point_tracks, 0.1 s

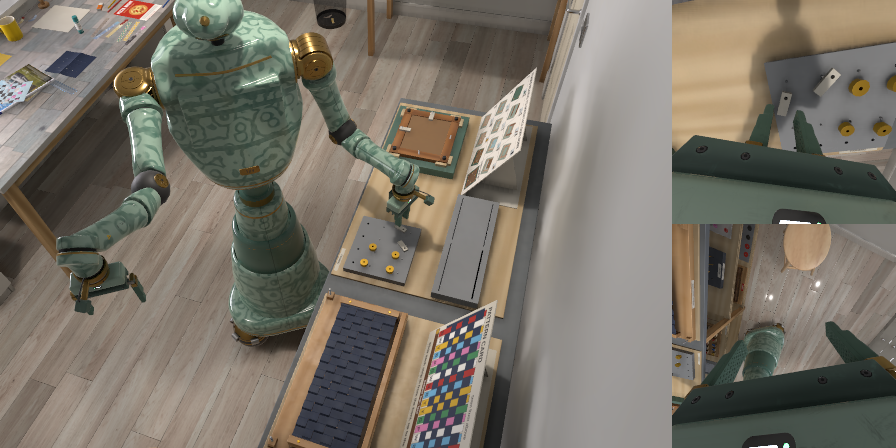R -510 183 1304, 6 61 79, -97 23 -10, 110. L 213 -17 1812, 6 62 78, -65 62 -44, 29. Base. Camera 1510, -6 -62 -79
0: (94.3, 273.8, 1.209)
1: (143.2, 294.9, 1.311)
2: (86.8, 308.5, 1.298)
10: (402.4, 193.3, 1.717)
11: (396.4, 222.5, 1.801)
12: (405.5, 213.1, 1.822)
base: (0.000, 0.000, 0.000)

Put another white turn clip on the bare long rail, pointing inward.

0: (94.3, 273.8, 1.209)
1: (143.2, 294.8, 1.311)
2: (86.8, 308.5, 1.298)
10: (402.1, 195.6, 1.724)
11: (396.2, 224.6, 1.807)
12: (405.2, 215.2, 1.829)
